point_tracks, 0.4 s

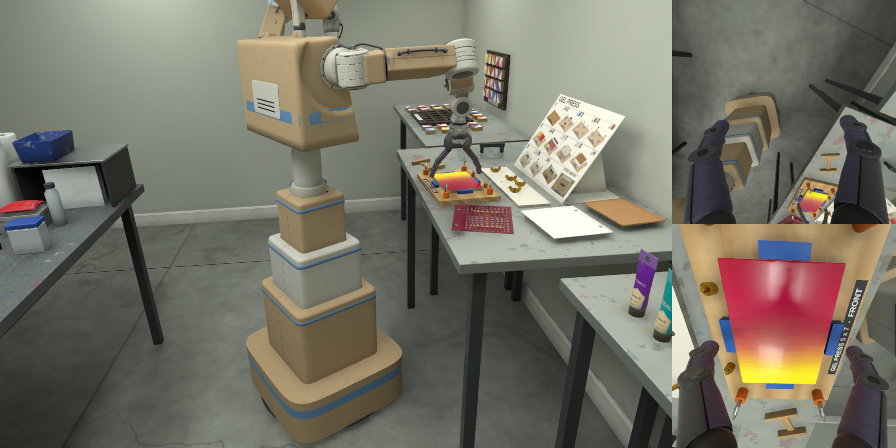R 409 -175 1675, 5 88 48, -99 8 -6, 126, tips 0 -83 141, 0 81 143. L -5 -602 2089, 6 92 40, 90 -22 37, 126, tips 0 75 146, 0 -74 147. Base. Camera 1412, -6 -92 -40
0: (457.0, 138.5, 1.617)
1: (475.2, 170.4, 1.679)
2: (433.4, 173.7, 1.671)
3: (0.000, -0.083, 0.141)
4: (0.000, 0.081, 0.143)
10: (332.1, 52.8, 2.041)
11: (349.0, 80.5, 2.116)
12: (318.1, 84.2, 2.062)
13: (0.000, 0.075, 0.146)
14: (0.000, -0.074, 0.147)
base: (0.000, 0.000, 0.000)

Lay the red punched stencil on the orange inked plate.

0: (461.1, 127.5, 1.554)
1: (481.8, 162.5, 1.601)
2: (437.2, 165.2, 1.603)
3: (0.000, -0.096, 0.131)
4: (0.000, 0.096, 0.133)
10: (331.8, 52.8, 2.042)
11: (348.8, 80.5, 2.117)
12: (317.9, 84.3, 2.063)
